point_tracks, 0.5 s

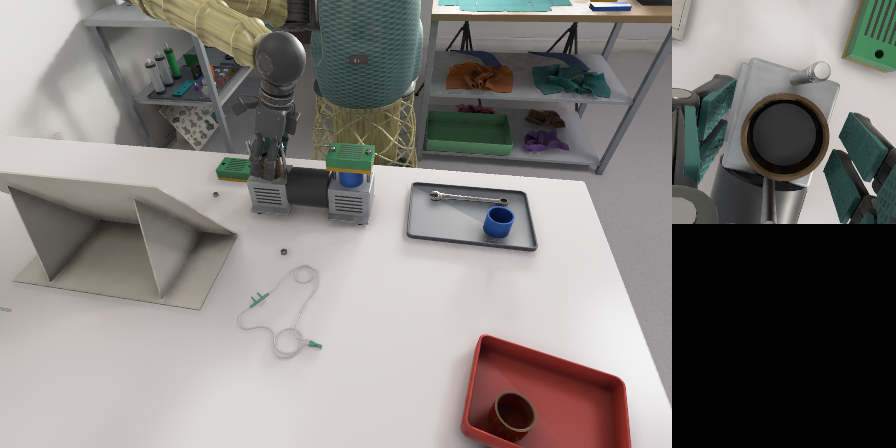R -147 -138 834, -22 65 73, 20 -70 69, 76. Base. Camera 603, -5 -70 -71
0: (273.5, 112.4, 0.747)
1: (260.5, 173.1, 0.801)
2: (274.6, 147.4, 0.867)
base: (0.000, 0.000, 0.000)

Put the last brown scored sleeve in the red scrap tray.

0: (273.7, 112.8, 0.748)
1: (264.0, 167.5, 0.816)
2: (271.9, 153.0, 0.853)
